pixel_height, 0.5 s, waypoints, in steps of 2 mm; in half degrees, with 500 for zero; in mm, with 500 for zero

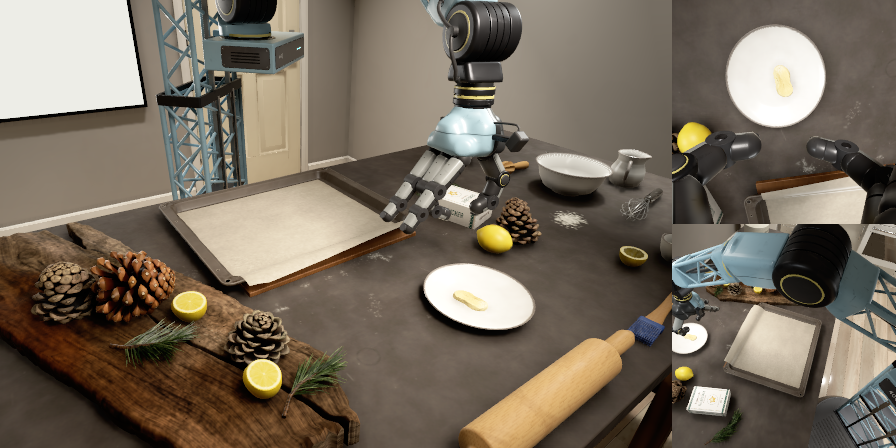R 215 327 660, 2 99 -11, -90 -3 -44, 45, tips 0 -35 158, 30 124 157, 0 33 160, -30 122 160. Camera 1349, 1 47 88, 100 -3 0

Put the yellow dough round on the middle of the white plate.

done
